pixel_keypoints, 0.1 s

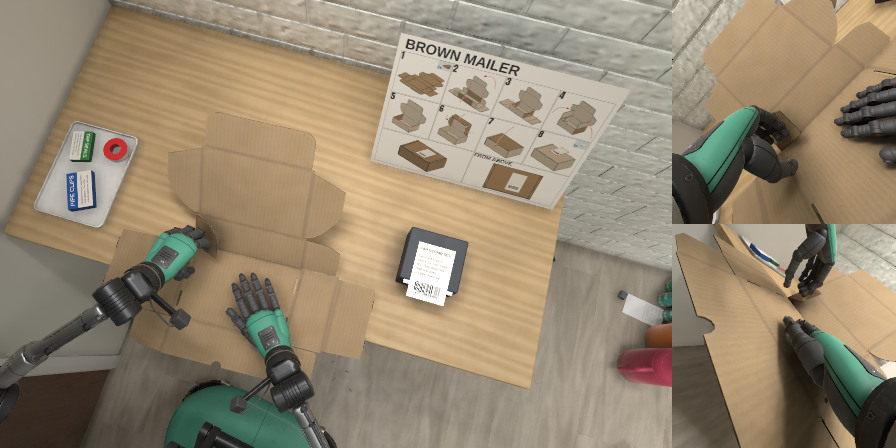R -166 213 1046, -14 -2 99, -44 -89 -8, 30, tips 56 104 75, 27 143 97, 4 154 102, -18 145 97, -40 123 85. L -288 71 989, 5 15 99, -47 88 -10, 40, tips 15 -20 124, 21 -74 126, 4 -74 125, -13 -75 122, -28 -77 110. Base. Camera 1874, 0 -25 -97

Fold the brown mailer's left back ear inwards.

R424661511429656508423635512t501500500i500498502m498482516r500498502l500500499 L320543472336573474354531475t500500500i500498500m500501500r500500500l500500500
